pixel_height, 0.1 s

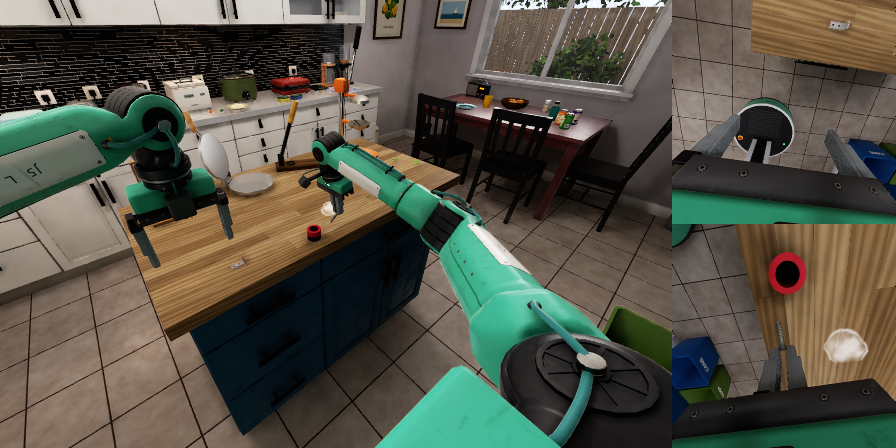R 7 480 749, 12 99 11, -67 0 74, 8. L -243 312 374, 0 100 0, 79 0 61, 110. Camera 561, 0 58 81, 100 0 0

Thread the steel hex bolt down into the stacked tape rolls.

R332207093519486482492 L192243249500500500500
